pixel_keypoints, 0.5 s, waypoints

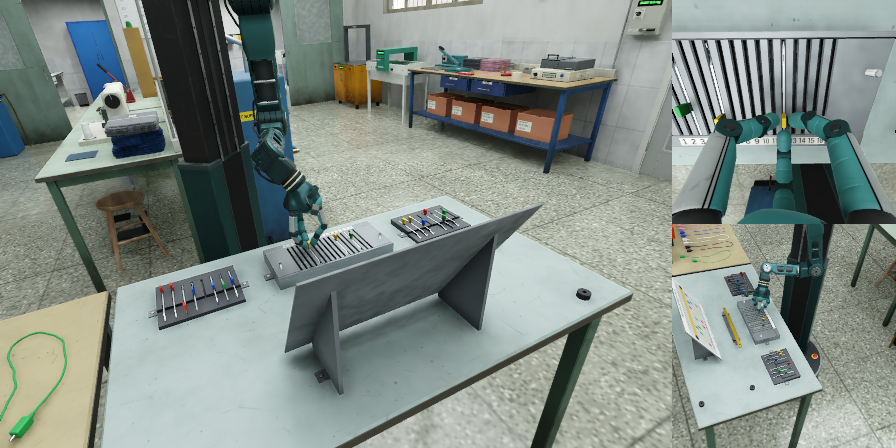R -76 43 975, 8 90 42, -99 3 12, 14, tips 0 -15 152, 13 8 152, -13 8 152. Base. Camera 1375, -6 -88 -48

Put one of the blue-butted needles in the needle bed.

R457453477469517476456517480t500500500i500500500m501500500 B500500501
